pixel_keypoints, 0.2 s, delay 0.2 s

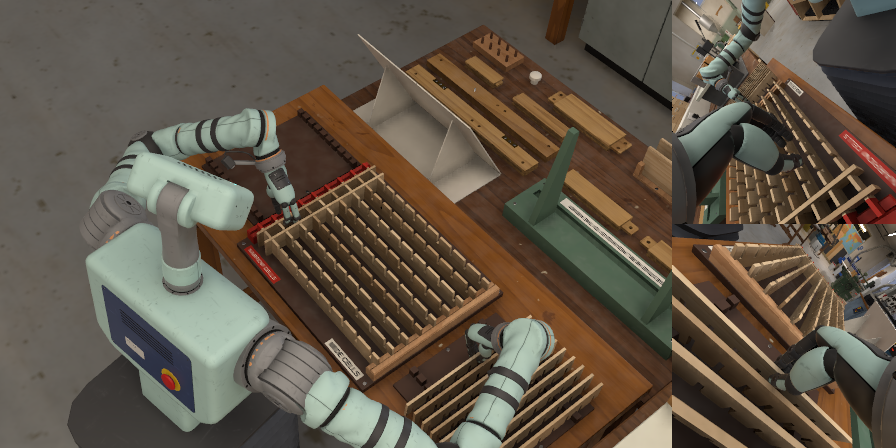R 285 266 1760, 1 62 78, -60 -62 50, 3, tips 12 29 105, 18 45 106, 3 45 106. L -113 -19 1844, 0 62 79, -60 -63 50, 20, tips 12 -23 105, 17 -56 105, 4 -56 105. Base. Camera 1585, 0 -62 -78

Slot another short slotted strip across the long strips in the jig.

R646644496641695497635686495t502513496i500494496m500496498 L444430500440475501453495499t500500500i500500500m500500500 B500500500
